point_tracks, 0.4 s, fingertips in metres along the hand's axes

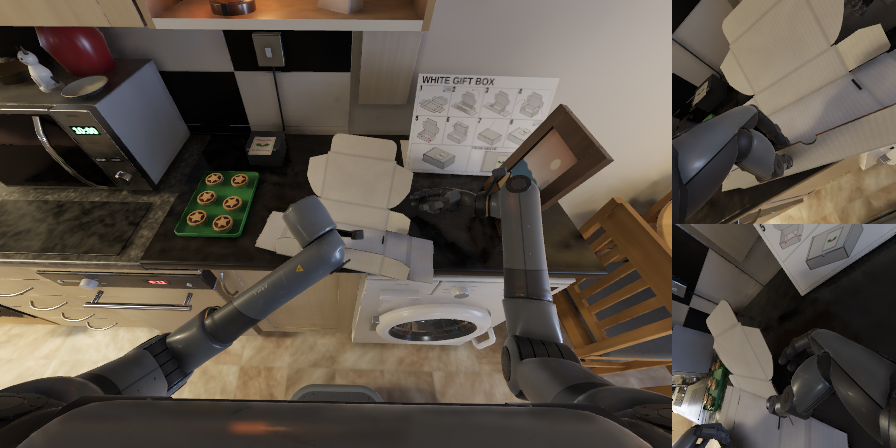R 233 -58 686, -98 21 5, -3 -36 93, 51, tips 17 13 123, 27 80 125, 6 81 124, -13 40 67. L -32 60 638, 0 72 70, 1 70 -72, 0, tips 15 -39 122, 24 -50 123, 6 -54 125, -14 -43 56. Base. Head 1 52. Camera 589, 0 -61 -79
0: (462.9, 192.7, 0.679)
1: (424.1, 205.9, 0.652)
2: (415.2, 198.6, 0.719)
3 thumb: (0.017, 0.013, 0.123)
4 index: (0.027, 0.080, 0.125)
5 middle: (0.006, 0.081, 0.124)
6 ring: (-0.013, 0.040, 0.067)
10: (320.7, 211.4, 0.555)
11: (322.5, 249.4, 0.631)
12: (322.7, 243.4, 0.646)
13 thumb: (0.015, -0.039, 0.122)
14 index: (0.024, -0.050, 0.123)
15 middle: (0.006, -0.054, 0.125)
16 ring: (-0.014, -0.043, 0.056)
base: (0.000, 0.000, 0.000)
head: (0.014, 0.914)

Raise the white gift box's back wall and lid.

0: (461.2, 185.5, 0.695)
1: (422.2, 197.7, 0.672)
2: (414.7, 192.6, 0.739)
4 index: (0.027, 0.081, 0.125)
10: (320.3, 210.0, 0.549)
11: (322.6, 248.6, 0.625)
12: (322.4, 242.5, 0.640)
13 thumb: (0.023, -0.067, 0.108)
14 index: (0.023, -0.038, 0.117)
15 middle: (0.006, -0.038, 0.115)
16 ring: (-0.013, -0.043, 0.057)
